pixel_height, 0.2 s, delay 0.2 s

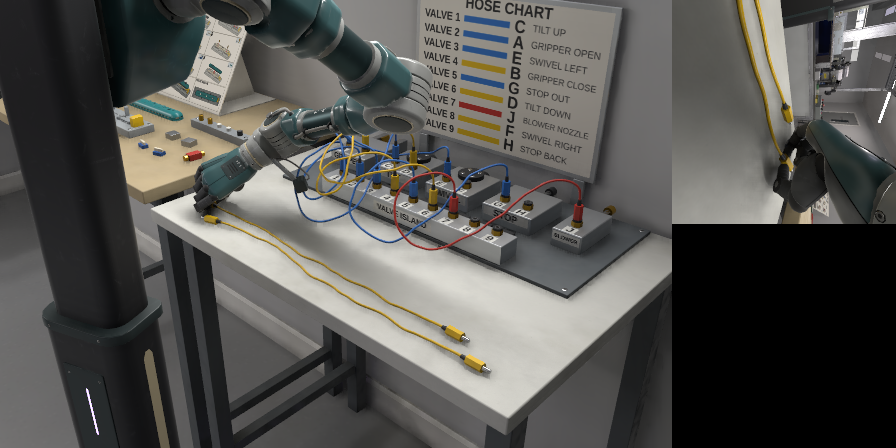R -272 599 1240, -54 72 44, -63 0 -78, 1, tips 17 35 105, 20 59 106, 7 43 69, -9 40 61, -21 40 55. Base. Camera 600, -1 46 89, 100 2 0

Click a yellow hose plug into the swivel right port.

R208202005500500500499t502516491i502485492m500500495r499501496l500500497 B500500500
